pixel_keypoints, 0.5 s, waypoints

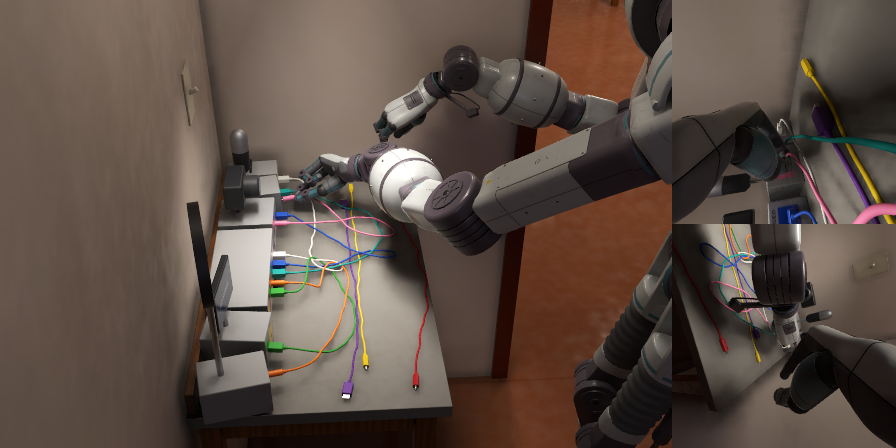R 138 -221 1958, -24 37 90, -89 30 -36, 7, tips 21 38 153, 24 78 155, 9 54 93. L -89 -73 1938, -81 56 18, 27 63 -73, 0, tips 22 -48 154, 25 -69 155, 9 -55 82. Base. Camera 1084, -4 -82 -57

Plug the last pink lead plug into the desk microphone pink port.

R570330500559364500550368500t500501500i499500500m500500500 L501414500463459500461452500t502484495i502516494m500499497 B500500500
